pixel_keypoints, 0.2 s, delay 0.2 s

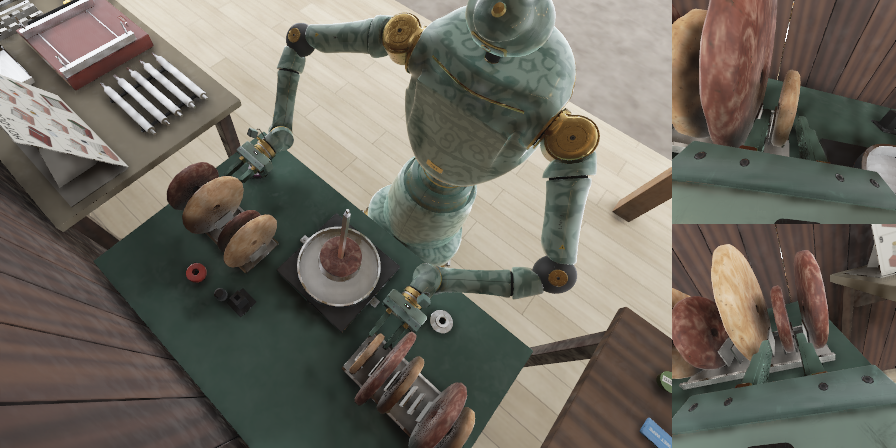R -320 -138 1097, -69 69 -22, -72 -63 28, 36. L 113 294 913, -68 70 -21, -73 -63 26, 36. Base. Camera 1018, 3 -43 -90

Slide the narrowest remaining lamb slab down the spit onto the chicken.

R424394500 L570620498532661498549684498 B500500500
